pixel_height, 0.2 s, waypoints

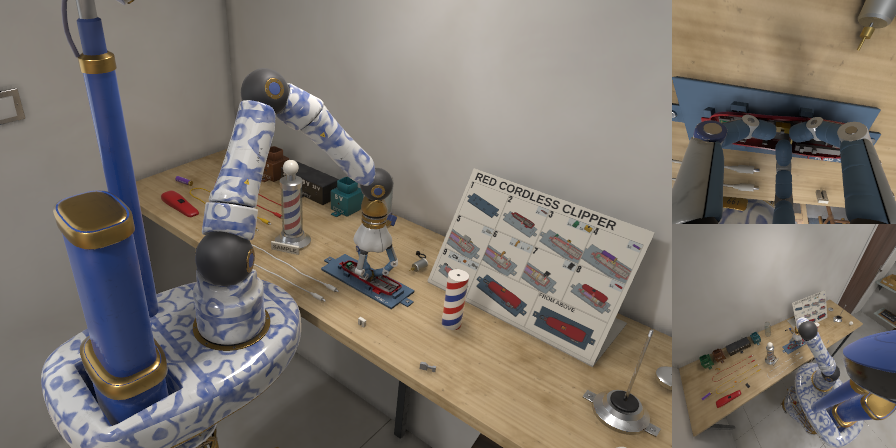R 98 850 1173, -1 100 0, 44 0 -90, 13, tips 0 -18 133, 12 8 133, -9 5 130. Base. Camera 872, 1 52 86, 100 -1 0

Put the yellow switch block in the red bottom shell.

R370274022500500500487t500503498i498496498m499500500 B500500500
